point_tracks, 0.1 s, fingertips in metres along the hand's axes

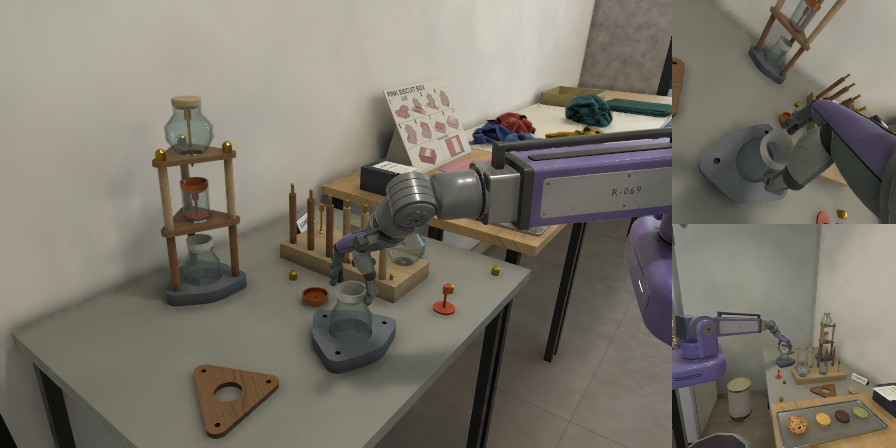R 28 115 916, -2 92 40, -62 -32 71, 69, tips 15 6 122, 23 91 123, 6 89 123, -8 30 75, -18 32 67. Base. Camera 587, 2 -92 -40
0: (353.0, 225.8, 0.868)
1: (367.4, 297.5, 0.885)
2: (335.4, 277.1, 0.948)
3 thumb: (0.015, 0.006, 0.122)
4 index: (0.023, 0.091, 0.123)
5 middle: (0.006, 0.089, 0.123)
6 ring: (-0.008, 0.030, 0.075)
7 little: (-0.018, 0.032, 0.067)
base: (0.000, 0.000, 0.000)

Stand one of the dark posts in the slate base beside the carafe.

0: (353.0, 225.8, 0.868)
1: (367.2, 297.5, 0.885)
2: (335.5, 277.2, 0.948)
3 thumb: (0.015, 0.007, 0.122)
4 index: (0.023, 0.089, 0.122)
5 middle: (0.006, 0.090, 0.123)
6 ring: (-0.008, 0.031, 0.077)
7 little: (-0.018, 0.033, 0.069)
